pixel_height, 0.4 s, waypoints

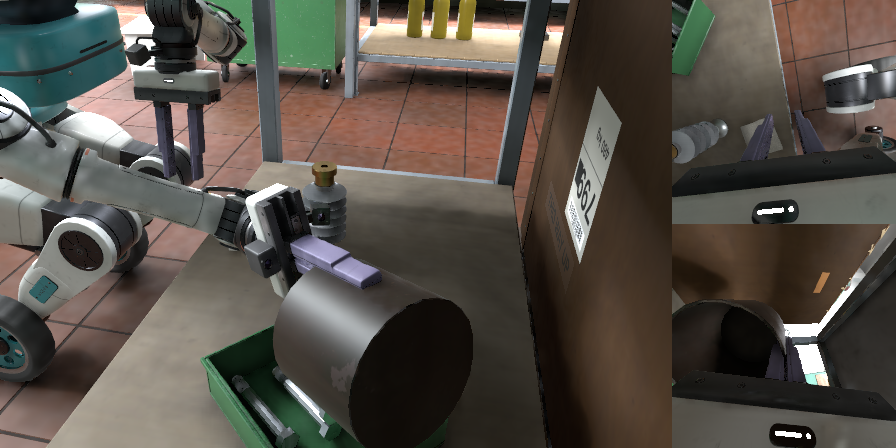R 30 315 404, 59 -22 -78, -23 -97 10, 2. L -256 411 835, -2 98 -17, -97 2 24, 40. Camera 580, 0 53 85, 100 -1 0

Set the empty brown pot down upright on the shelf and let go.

R397300275532499523498 L183169169
